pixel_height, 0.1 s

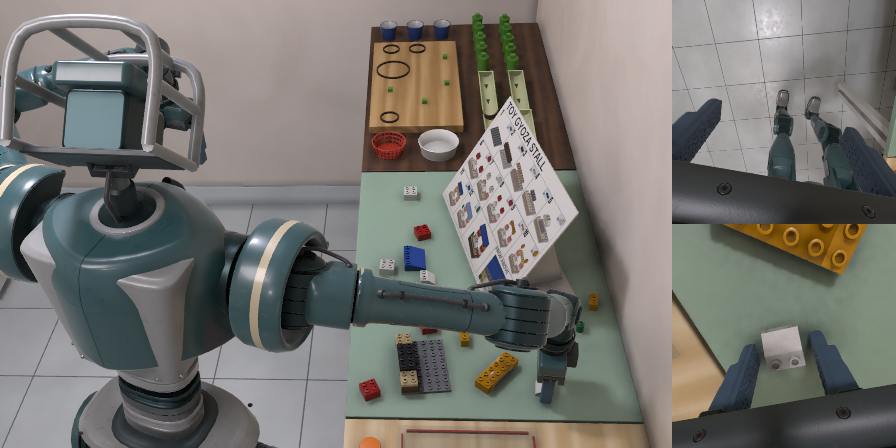R 321 1241 944, 0 100 0, 20 0 98, 48. L -373 904 1286, 0 100 0, 93 0 -38, 110. Base. Camera 1257, -4 65 76, 100 6 0

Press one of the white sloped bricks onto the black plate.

R545384016500500500500 L174151353
